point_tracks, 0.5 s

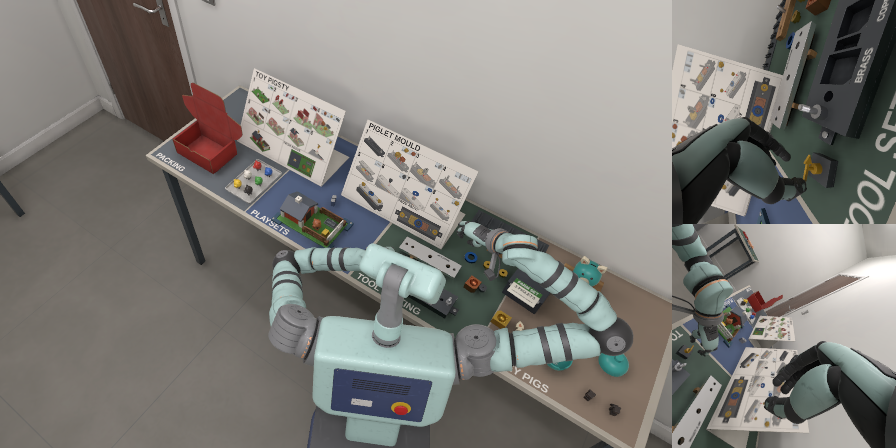R 352 38 1346, -1 21 98, -67 -72 15, 14, tips 13 26 104, 18 52 105, 3 53 105. L 144 122 1619, -26 34 90, -76 51 -41, 15, tips 13 -20 104, 13 -58 105, 5 -37 63. Base. Camera 1420, 2 -60 -80
0: (478.3, 228.1, 1.229)
1: (469.9, 241.8, 1.344)
2: (461.0, 232.6, 1.349)
3: (0.013, 0.026, 0.104)
4: (0.018, 0.052, 0.105)
5: (0.003, 0.053, 0.105)
10: (392.7, 249.7, 1.510)
11: (375.5, 263.4, 1.611)
12: (383.2, 257.6, 1.626)
13: (0.013, -0.020, 0.104)
14: (0.013, -0.058, 0.105)
15: (0.005, -0.037, 0.063)
base: (0.000, 0.000, 0.000)

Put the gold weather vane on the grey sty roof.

0: (478.3, 228.1, 1.229)
1: (469.8, 241.6, 1.344)
2: (461.0, 232.6, 1.349)
10: (391.5, 255.4, 1.537)
11: (375.2, 268.1, 1.639)
12: (381.9, 263.2, 1.651)
13: (0.013, -0.023, 0.104)
14: (0.013, -0.055, 0.105)
